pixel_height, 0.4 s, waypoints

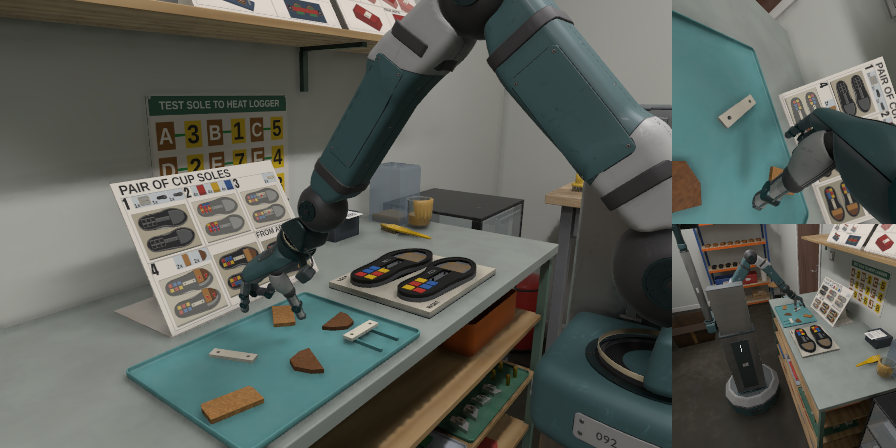R -114 365 806, 9 95 30, -96 1 28, 63, tips 15 -6 125, 15 100 125, 7 44 74. Base. Camera 422, 0 25 97, 100 0 0

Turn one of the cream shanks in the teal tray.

R271308058500500500499t500500500i500499500m500500500 B575500505
